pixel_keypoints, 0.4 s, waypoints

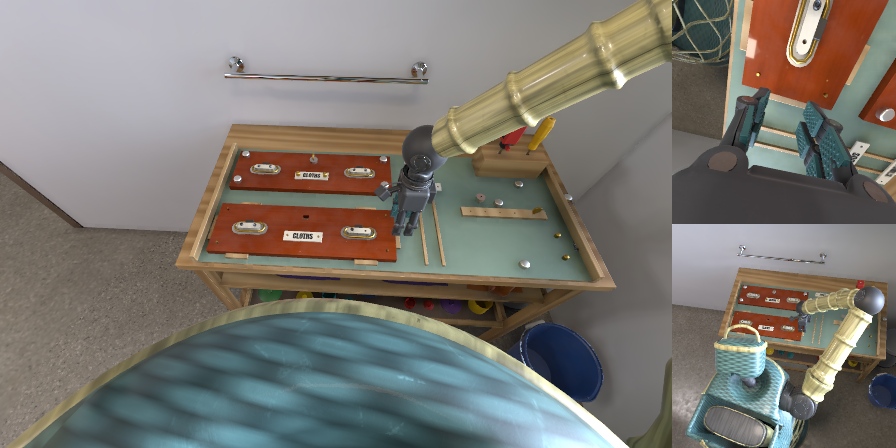R 167 -8 739, -1 57 82, 5 -82 57, 46. Base. Camera 699, 0 -57 -82

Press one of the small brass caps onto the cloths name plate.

R650445502633509502628477502 B500500500
